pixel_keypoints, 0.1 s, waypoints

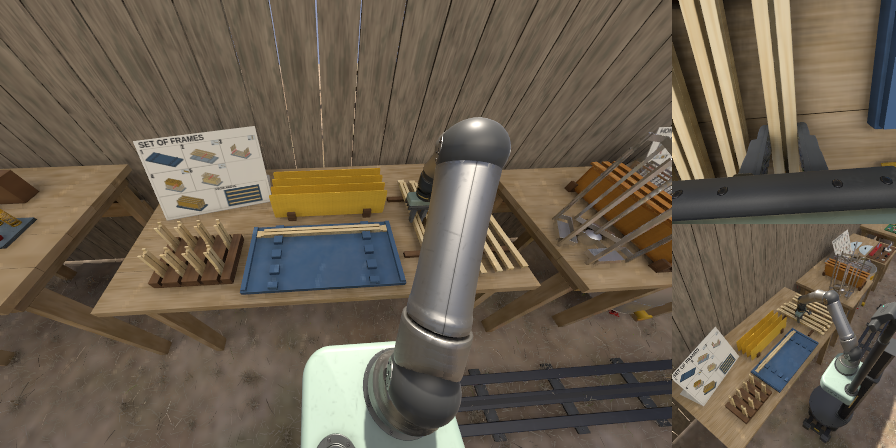R 308 -20 865, 0 65 76, -100 5 -4, 27. Base. Camera 665, 0 -64 -77

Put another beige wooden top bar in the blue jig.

R589451480581486481576486484
